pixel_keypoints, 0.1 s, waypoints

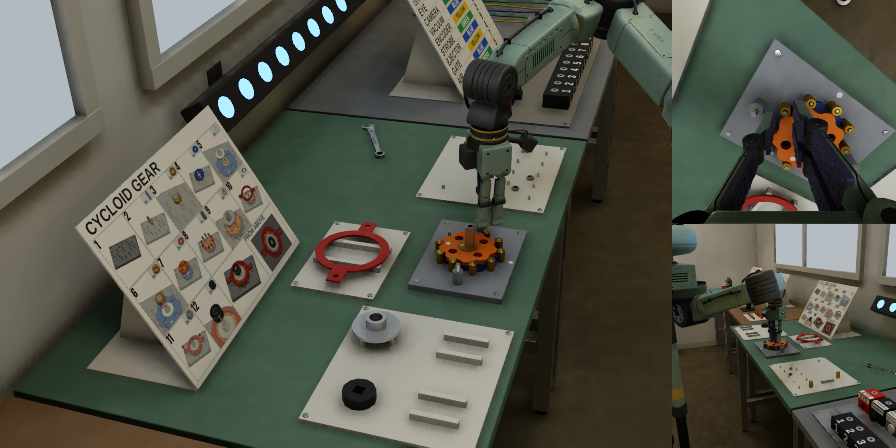R 264 -20 1640, 6 85 52, 23 49 -84, 18. Base. Camera 912, -6 -85 -52

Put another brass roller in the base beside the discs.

R646356520640438521649455518 B500500500
